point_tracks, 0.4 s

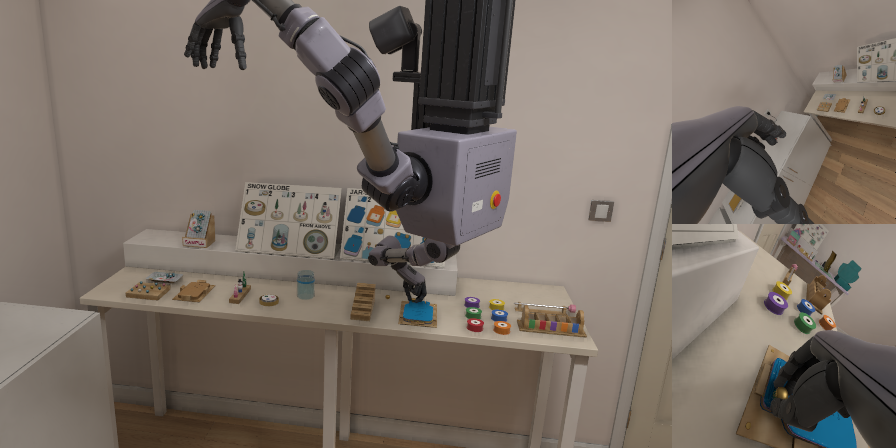R 295 282 2154, -2 96 29, 95 11 -30, 11, tips 14 33 124, 22 59 125, 5 60 125, -12 43 55, -28 40 51. L -235 -340 1198, -2 96 29, 74 21 -64, 96, tips 15 12 123, 26 -105 124, 5 -106 125, -16 -106 122, -40 -102 103. Base. Camera 1783, 2 -96 -29
0: (414.7, 267.6, 2.119)
1: (408.7, 296.5, 2.159)
2: (416.8, 297.7, 2.149)
3: (0.014, 0.033, 0.124)
4: (0.022, 0.059, 0.125)
5: (0.005, 0.060, 0.125)
6: (-0.012, 0.043, 0.055)
7: (-0.028, 0.040, 0.051)
10: (221.9, 1.4, 1.163)
11: (241.2, 63.1, 1.160)
12: (207.6, 61.4, 1.235)
13: (0.015, 0.012, 0.123)
14: (0.026, -0.105, 0.124)
15: (0.005, -0.106, 0.125)
16: (-0.016, -0.106, 0.122)
17: (-0.040, -0.102, 0.103)
base: (0.000, 0.000, 0.000)

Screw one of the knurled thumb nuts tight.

0: (414.4, 266.9, 2.118)
1: (407.9, 296.6, 2.150)
2: (417.0, 296.1, 2.156)
3: (0.014, 0.030, 0.124)
4: (0.022, 0.063, 0.124)
5: (0.005, 0.063, 0.125)
6: (-0.012, 0.044, 0.055)
